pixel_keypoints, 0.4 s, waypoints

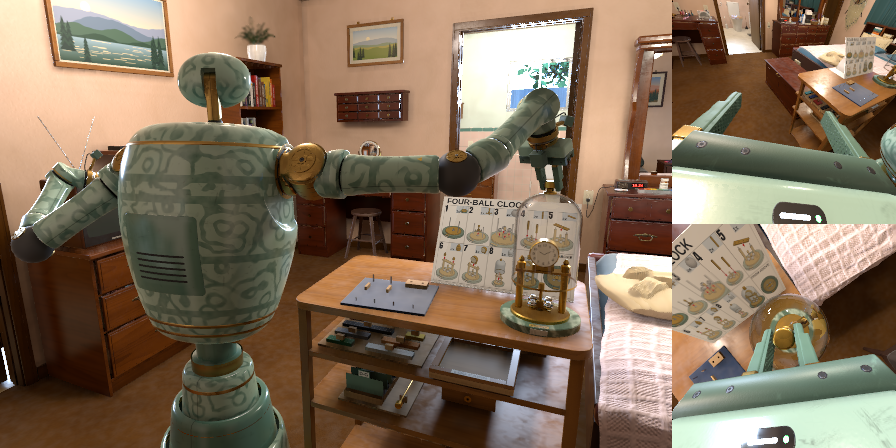R 533 -97 1122, 38 79 48, 64 16 -75, 27. L -634 -113 1453, 82 11 56, 51 29 -81, 110. Base. Camera 537, -2 -97 -23

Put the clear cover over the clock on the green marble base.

R703417514706477504714479522 L262437500307453500300439500 B500500500
